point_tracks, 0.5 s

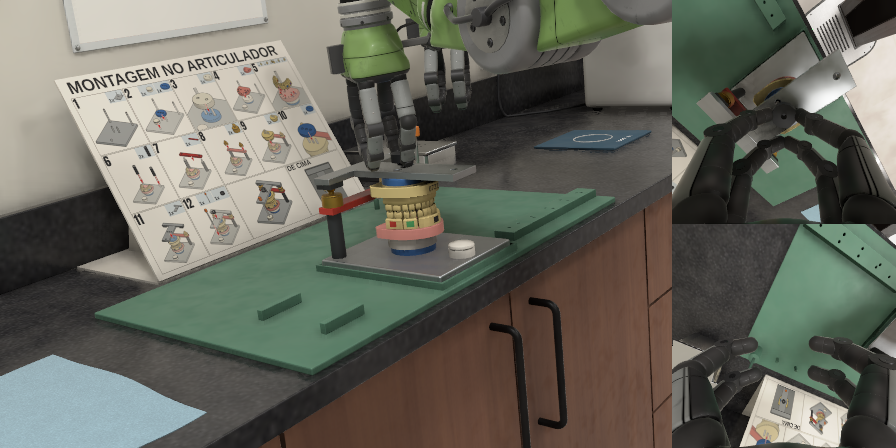R 169 -171 1296, 13 96 25, -20 27 -94, 51, tips 19 -34 133, 18 33 133, -18 34 133, -18 -33 133. L 59 -80 1027, 16 95 26, 20 23 -95, 19, tips 19 17 146, 18 -18 146, -18 -4 146, -18 6 146. Base. Camera 327, -13 -96 -25
0: (442.5, 23.1, 1.266)
1: (452.3, 102.9, 1.329)
2: (448.6, 110.1, 1.263)
3: (0.019, -0.034, 0.133)
4: (0.018, 0.033, 0.133)
5: (-0.018, 0.034, 0.133)
6: (-0.018, -0.033, 0.133)
10: (370.3, 50.7, 0.996)
11: (390.3, 157.1, 1.009)
12: (381.5, 151.9, 1.046)
13: (0.019, 0.017, 0.146)
14: (0.018, -0.018, 0.146)
15: (-0.018, -0.004, 0.146)
16: (-0.018, 0.006, 0.146)
base: (0.000, 0.000, 0.000)

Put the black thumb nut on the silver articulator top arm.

0: (442.5, 23.1, 1.266)
1: (452.3, 102.9, 1.329)
2: (448.7, 110.1, 1.263)
3: (0.019, -0.033, 0.133)
4: (0.018, 0.033, 0.132)
6: (-0.018, -0.033, 0.132)
10: (370.0, 51.2, 0.998)
11: (389.6, 158.2, 1.006)
12: (381.9, 151.6, 1.052)
13: (0.019, 0.023, 0.146)
14: (0.018, -0.024, 0.146)
15: (-0.018, -0.011, 0.146)
16: (-0.018, 0.013, 0.146)
